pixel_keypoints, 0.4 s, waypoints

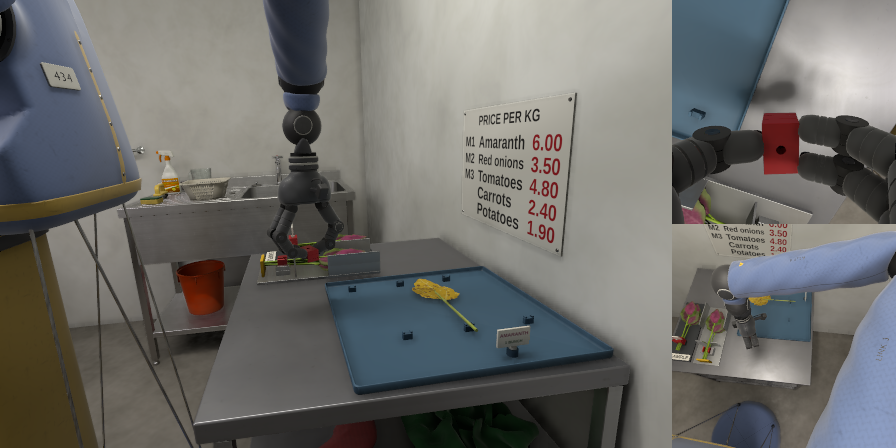R -60 64 781, 3 98 21, -89 12 -45, 22, tips 0 -25 158, 15 18 160, -15 21 159. Base. Camera 368, -6 -97 -23

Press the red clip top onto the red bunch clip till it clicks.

R448449667455519655445521671t500505498i500496499m500497499 B500500500
